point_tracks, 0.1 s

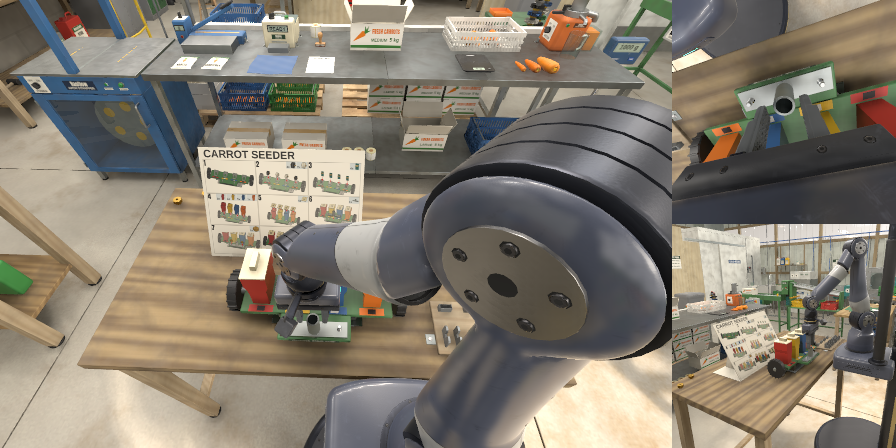R -48 186 610, 1 66 75, -100 -2 3, 40. Base. Camera 716, 0 -65 -76
0: (306.6, 284.8, 0.520)
1: (326.1, 315.4, 0.609)
2: (296.8, 314.7, 0.611)
base: (0.000, 0.000, 0.000)

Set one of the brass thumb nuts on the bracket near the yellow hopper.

0: (305.8, 278.1, 0.503)
1: (326.0, 310.6, 0.592)
2: (295.8, 309.8, 0.594)
